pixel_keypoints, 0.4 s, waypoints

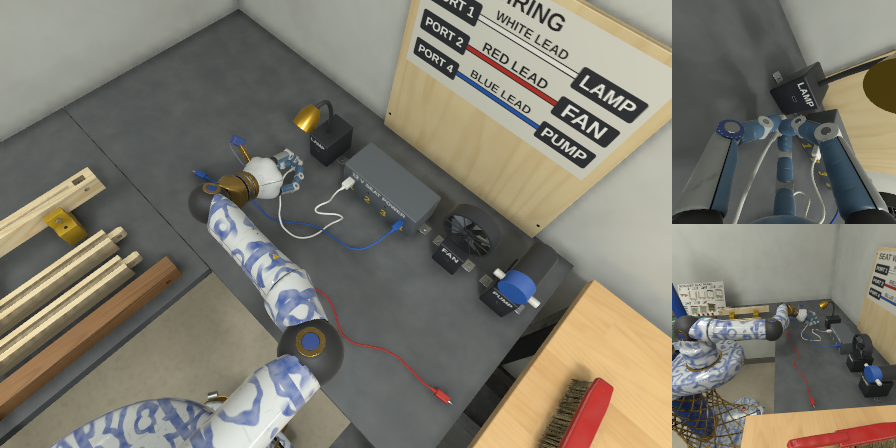R -95 -136 911, 53 -40 75, 85 16 -51, 2, tips 0 -12 145, 1 1 141, -12 8 145. Base. Camera 826, 4 -44 -90

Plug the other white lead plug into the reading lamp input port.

R428427529460404527471409516t499524484i484491487m527477475 B500500500
